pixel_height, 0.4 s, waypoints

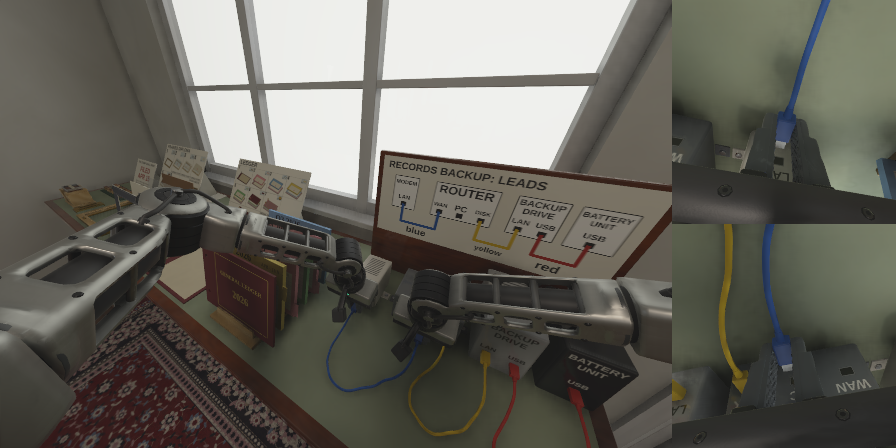R 190 473 313, 17 95 27, -85 0 52, 15. L 51 474 397, 15 96 25, -85 0 52, 15. Base. Camera 522, 0 50 87, 100 0 0

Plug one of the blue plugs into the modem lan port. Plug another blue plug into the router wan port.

R419335049499501500485 L355303048500499500485 B500500500
